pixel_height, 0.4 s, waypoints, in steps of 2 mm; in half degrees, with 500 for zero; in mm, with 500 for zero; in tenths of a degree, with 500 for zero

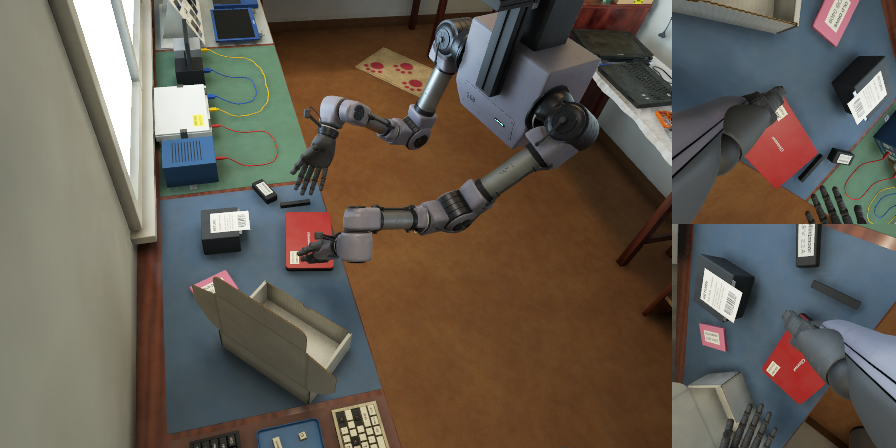R -2 1023 1080, -10 14 -99, -31 94 16, 28, tips 55 104 74, 30 141 100, 5 153 102, -20 145 97, -44 120 88. L 21 1043 903, -27 14 95, 25 -94 21, 29, tips 55 -104 74, 30 -143 97, 5 -153 102, -20 -144 97, -44 -120 88. Base. Camera 1989, 5 75 66, 100 -7 0

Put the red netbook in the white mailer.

R309185465500502498499t500500500i500503496m500499501r500499500l500502497 L311234455501502502501i500501501m500500500r500500500l500498497 B500500500
